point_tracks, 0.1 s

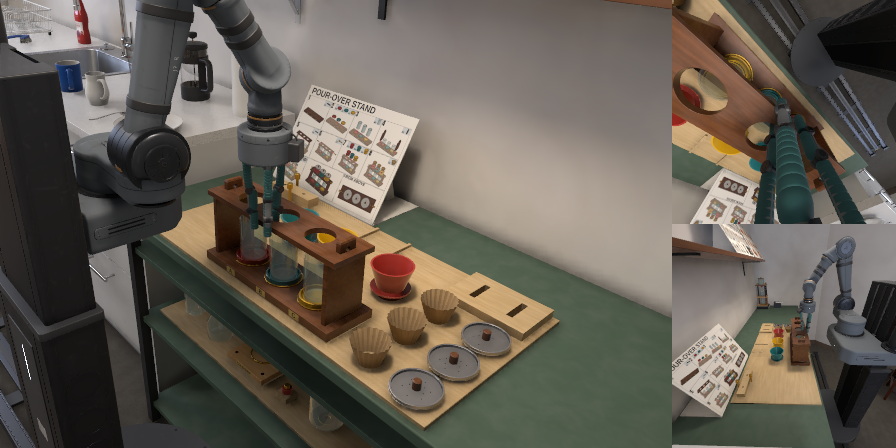R -138 0 1171, -5 89 46, -72 28 -63, 32. Base. Camera 1500, 5 -89 -46
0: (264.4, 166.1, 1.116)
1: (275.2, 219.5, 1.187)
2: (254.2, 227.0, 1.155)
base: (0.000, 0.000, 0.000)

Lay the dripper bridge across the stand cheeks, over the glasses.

0: (264.4, 166.1, 1.116)
1: (278.8, 218.2, 1.193)
2: (250.4, 228.3, 1.149)
